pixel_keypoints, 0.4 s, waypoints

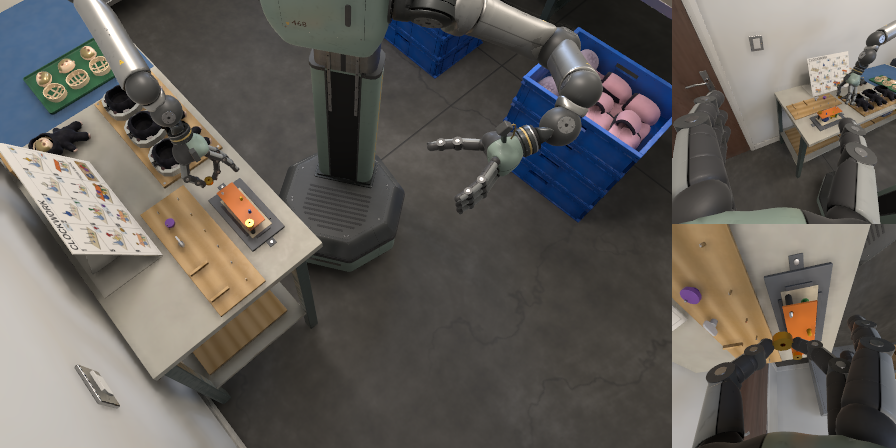R -353 -126 1421, 26 64 72, 81 -55 20, 19, tips 0 -20 145, 23 77 145, 0 16 146, -23 77 145. L 228 -103 1042, -92 38 11, -28 -82 50, 126, tips 0 76 145, 23 -74 147, 0 -74 147, -23 -74 147. Base. Camera 2175, -1 -42 -91

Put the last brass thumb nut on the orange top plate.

R365396524380446524387439521t500509497i500501499m500487495r500501500 L667388500 B500500500
